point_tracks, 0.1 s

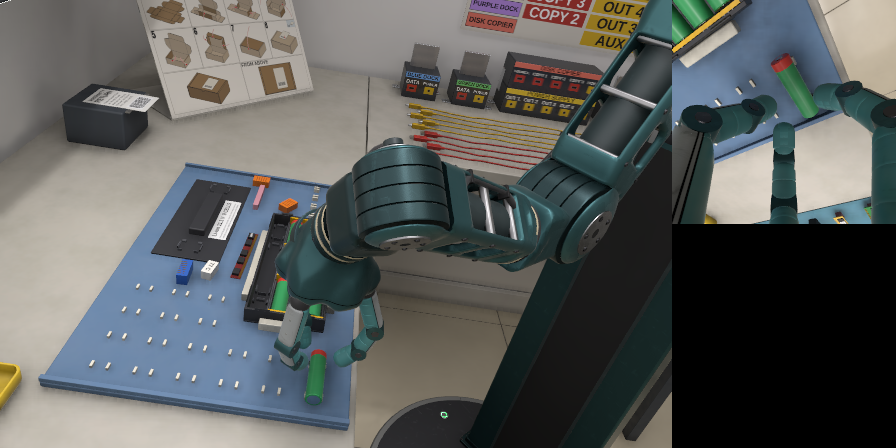R -28 131 564, -19 82 54, 43 56 -71, 28, tips 0 -16 153, 30 17 153, -14 8 152. Base. Camera 1296, 14 -83 -54
0: (329.4, 257.0, 0.500)
1: (300.0, 330.5, 0.581)
2: (317.9, 363.0, 0.547)
3: (0.000, -0.016, 0.153)
4: (0.030, 0.017, 0.153)
5: (-0.014, 0.008, 0.152)
base: (0.000, 0.000, 0.000)

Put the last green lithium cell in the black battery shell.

0: (328.7, 260.3, 0.502)
1: (299.5, 333.1, 0.583)
2: (317.4, 365.8, 0.549)
3: (0.000, -0.016, 0.152)
4: (0.030, 0.017, 0.152)
